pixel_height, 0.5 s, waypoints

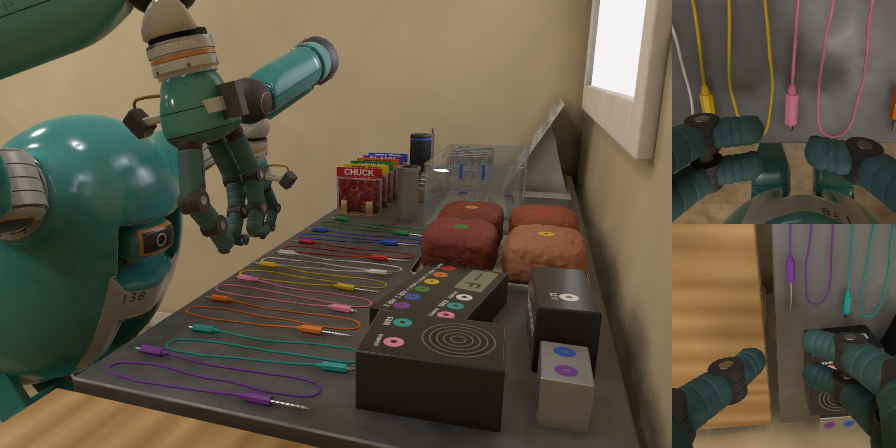R -101 141 517, 22 98 -1, 31 -6 95, 22, tips 0 -20 146, 12 19 147, -12 19 147. L -148 270 909, -4 100 8, -43 6 -90, 22, tips 0 20 130, 12 -19 130, -12 -19 130. Base. Camera 346, 0 26 97, 100 1 0

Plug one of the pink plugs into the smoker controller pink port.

R232228205500500500499t500500500i500500500m500500500 L252270021500499500501t500500500i500500500m500500500 B500500500
